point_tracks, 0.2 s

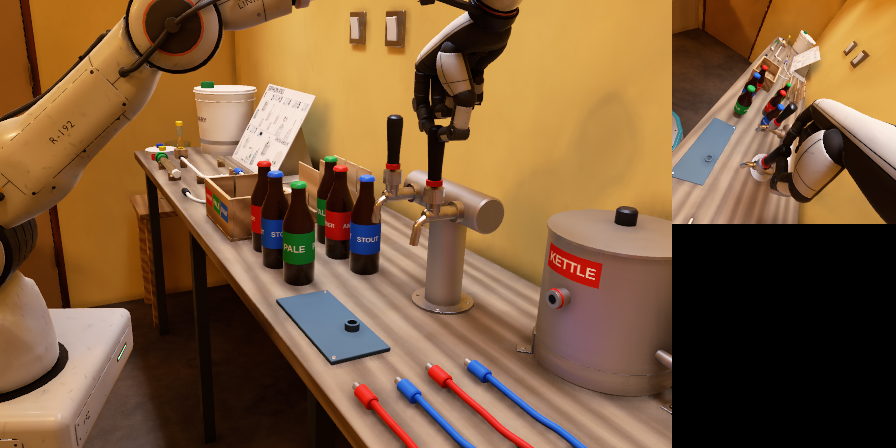R 155 -123 903, -2 95 31, -30 -30 91, 9, tips 24 44 153, 25 86 155, 9 61 98, -14 57 88, -30 57 79. Base. Camera 467, 1 -95 -31
0: (444.0, 58.2, 0.866)
1: (442.7, 142.6, 0.890)
2: (434.0, 139.2, 0.916)
3: (0.024, 0.044, 0.153)
4: (0.025, 0.086, 0.155)
5: (0.009, 0.061, 0.098)
6: (-0.014, 0.057, 0.088)
7: (-0.030, 0.057, 0.079)
base: (0.000, 0.000, 0.000)

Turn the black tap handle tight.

0: (443.5, 59.6, 0.865)
1: (439.8, 143.5, 0.894)
2: (436.8, 141.0, 0.912)
3: (0.026, 0.061, 0.147)
4: (0.028, 0.069, 0.148)
5: (0.009, 0.061, 0.094)
6: (-0.014, 0.058, 0.084)
7: (-0.030, 0.058, 0.076)
